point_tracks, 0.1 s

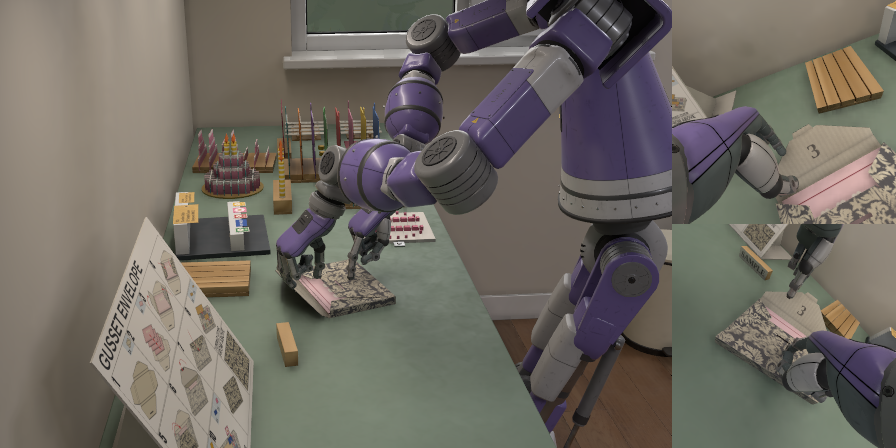R 80 77 1674, 14 90 42, -90 29 -32, 0, tips 33 78 94, 28 109 122, 5 40 64, -10 38 59. L -57 96 1539, 15 84 52, 90 -33 27, 19, tips 15 -24 124, 14 -73 126, 6 -44 74, -10 -40 66. Base. Camera 730, -1 -93 -37
0: (367.8, 207.2, 1.624)
1: (379.7, 260.4, 1.677)
2: (370.7, 263.4, 1.671)
3: (0.033, 0.078, 0.094)
4: (0.028, 0.109, 0.122)
5: (0.005, 0.040, 0.064)
6: (-0.010, 0.038, 0.059)
10: (292.3, 220.4, 1.476)
11: (313.8, 271.9, 1.544)
12: (294.2, 279.4, 1.534)
13: (0.015, -0.024, 0.124)
14: (0.014, -0.073, 0.126)
15: (0.006, -0.044, 0.074)
16: (-0.010, -0.040, 0.066)
base: (0.000, 0.000, 0.000)

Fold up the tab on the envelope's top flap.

0: (368.1, 210.1, 1.627)
1: (381.3, 262.4, 1.681)
2: (372.4, 265.7, 1.675)
3: (0.033, 0.078, 0.095)
4: (0.028, 0.102, 0.124)
10: (285.7, 213.3, 1.473)
11: (306.9, 265.4, 1.541)
12: (289.4, 272.1, 1.531)
13: (0.014, -0.024, 0.124)
14: (0.016, -0.064, 0.124)
15: (0.006, -0.044, 0.075)
16: (-0.010, -0.040, 0.067)
